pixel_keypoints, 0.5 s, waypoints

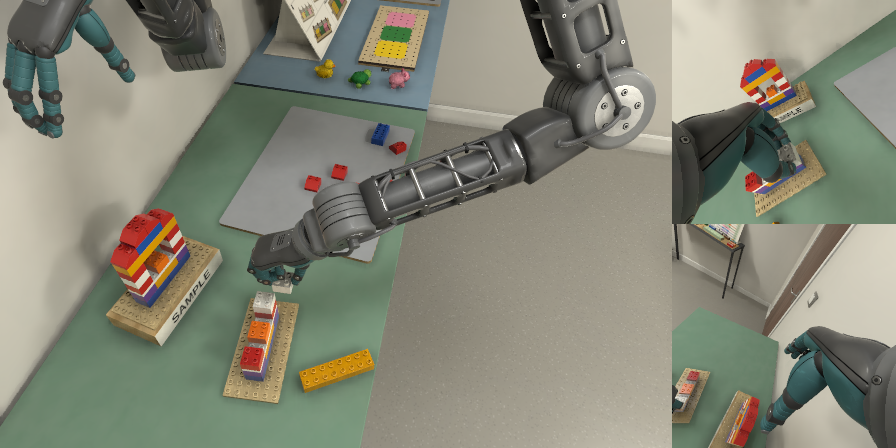R -288 -147 550, 0 64 77, -47 68 -56, 96, tips 15 -12 123, 21 106 124, 4 106 125, -13 107 122. L -91 90 800, 0 65 76, 99 13 -11, 25, tips 15 -26 124, 22 -66 126, 6 -66 125, -10 -43 56. Base. Camera 800, 0 -64 -77

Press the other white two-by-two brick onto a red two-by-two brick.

R206156499291275500215352500 L401598409422662420404659418t504460481i498522492m499520492r500500500 B500500500
